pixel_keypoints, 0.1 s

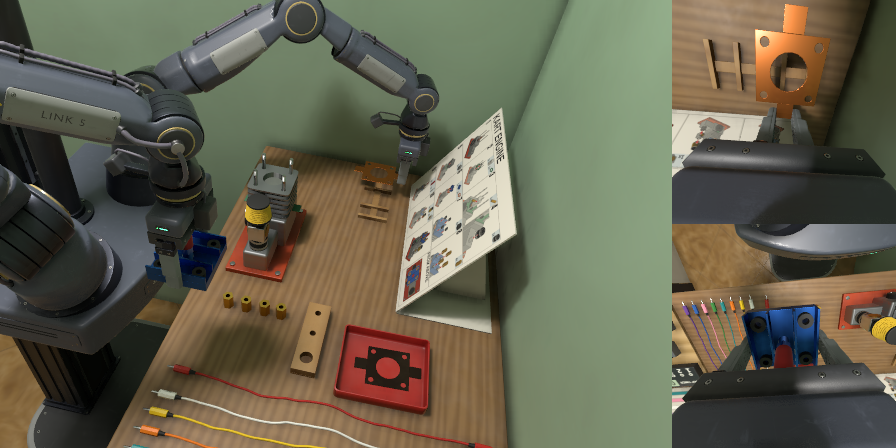R -219 47 751, -10 73 68, 19 -65 73, 88. L 164 -119 1254, -10 73 68, 19 -66 73, 21. Base. Camera 1623, 10 -73 -68

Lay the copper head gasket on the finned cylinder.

R344452499338581504365512494 L569340456560402453559410465 B500500500
